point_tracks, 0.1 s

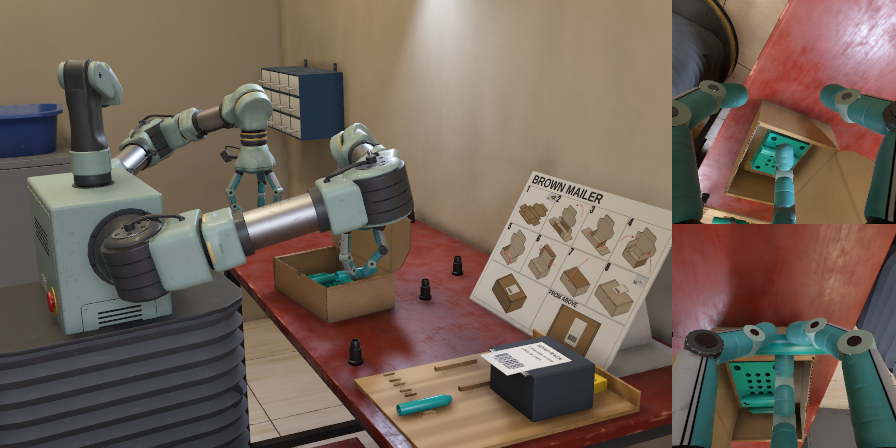R 41 89 1505, 3 96 26, -100 2 3, 16, tips 0 -15 144, 12 4 144, -17 10 146. L -180 -36 1804, 3 96 26, 10 -27 96, 67, tips 0 41 144, 36 -20 144, -36 -20 144. Base. Camera 604, -3 -96 -26
0: (355.2, 208.9, 1.473)
1: (365.9, 269.2, 1.504)
2: (347.2, 269.6, 1.505)
3: (0.000, -0.015, 0.144)
4: (0.012, 0.004, 0.144)
5: (-0.017, 0.010, 0.146)
10: (253.8, 155.9, 1.773)
11: (260.4, 202.8, 1.846)
12: (253.1, 212.0, 1.763)
13: (0.000, 0.041, 0.144)
14: (0.036, -0.020, 0.144)
15: (-0.036, -0.020, 0.144)
base: (0.000, 0.000, 0.000)

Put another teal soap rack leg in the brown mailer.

0: (339.3, 200.9, 1.548)
1: (346.3, 258.5, 1.580)
2: (335.9, 258.8, 1.580)
3: (0.000, -0.012, 0.142)
4: (0.002, 0.003, 0.139)
5: (-0.001, 0.002, 0.138)
10: (253.7, 155.9, 1.773)
11: (260.3, 202.8, 1.846)
12: (253.0, 212.0, 1.763)
